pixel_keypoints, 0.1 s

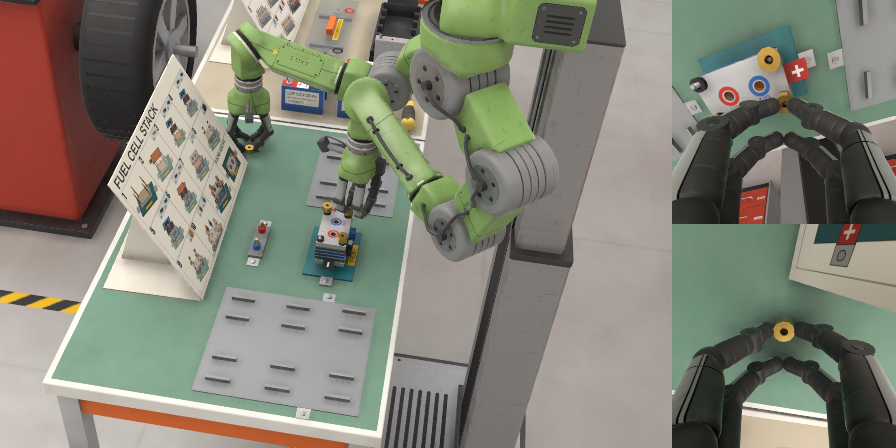R -196 -185 2091, -5 74 67, -99 3 -11, 15, tips 18 -15 147, 18 16 147, -18 6 143, -18 -8 144. L 41 -33 1812, -5 74 67, 48 -57 66, 5, tips 20 10 145, 18 -11 146, -18 -7 145, -18 8 145. Base. Camera 1296, 5 -74 -67

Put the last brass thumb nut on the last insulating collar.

R412310500418376500409376501t500508497i500488496m500499500r500501500 L524397498525463500516478496t500506502i500496502m500493502r500507502 B500500500
